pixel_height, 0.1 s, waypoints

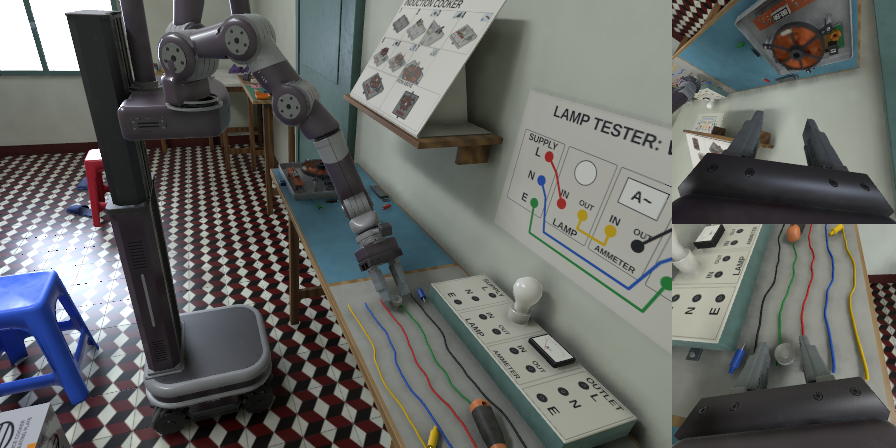R 162 570 713, 41 67 -62, -84 1 -54, 43. L -156 274 1452, 69 67 -29, 35 4 94, 56. Base. Camera 603, 2 49 87, 100 -5 0

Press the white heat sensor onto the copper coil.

R394293032501500500460 L287088329501500500500 B500501500
